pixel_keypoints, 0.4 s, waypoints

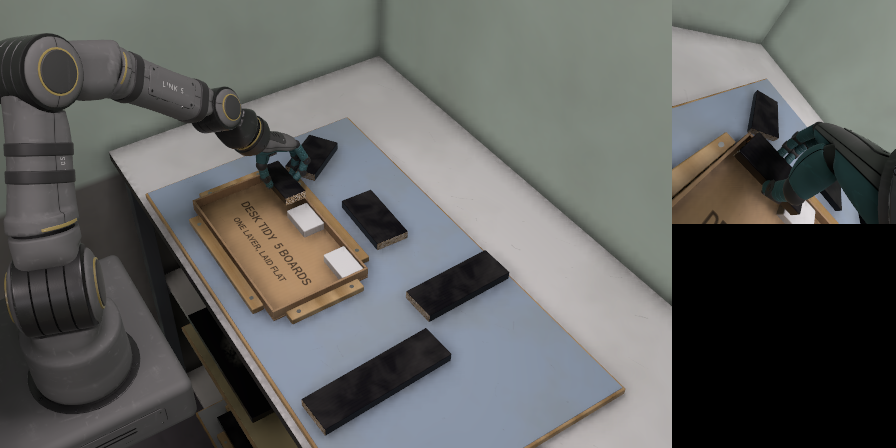R -92 -79 1431, 3 73 68, 85 -38 38, 33, tips 12 16 104, 17 62 105, 3 62 105. Base. Camera 1007, -1 -71 -70

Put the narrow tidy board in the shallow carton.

R440348506435440508455427504t501519495i500486497m500493498 B500501500
